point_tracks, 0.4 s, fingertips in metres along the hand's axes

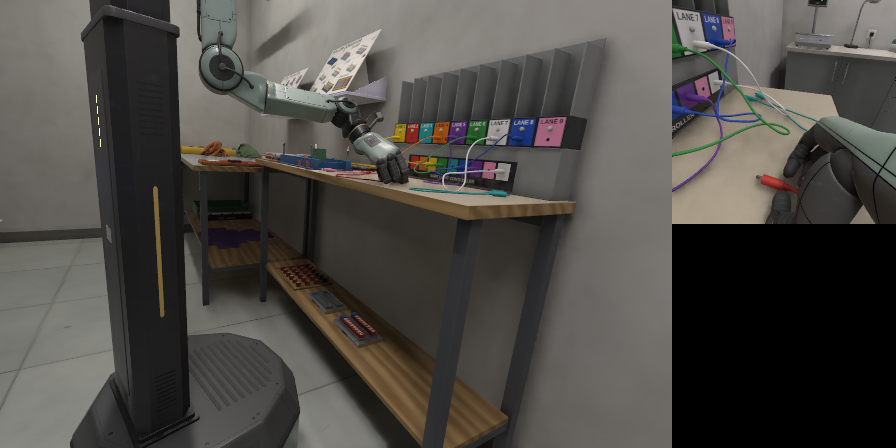R 175 -113 923, 41 83 37, 35 24 -91, 10, tips 23 36 128, 24 77 130, 8 52 89, -14 49 80. Base. Camera 934, 7 -97 -23
0: (381.7, 144.3, 0.878)
1: (394.0, 182.7, 0.937)
2: (399.4, 184.0, 0.910)
3 thumb: (0.023, 0.036, 0.128)
4 index: (0.024, 0.077, 0.130)
5 middle: (0.008, 0.052, 0.089)
6 ring: (-0.014, 0.049, 0.080)
base: (0.000, 0.000, 0.000)

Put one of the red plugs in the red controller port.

0: (381.5, 144.5, 0.879)
1: (394.3, 183.1, 0.934)
2: (398.6, 184.1, 0.913)
3 thumb: (0.022, 0.040, 0.129)
4 index: (0.024, 0.072, 0.130)
6 ring: (-0.014, 0.048, 0.079)
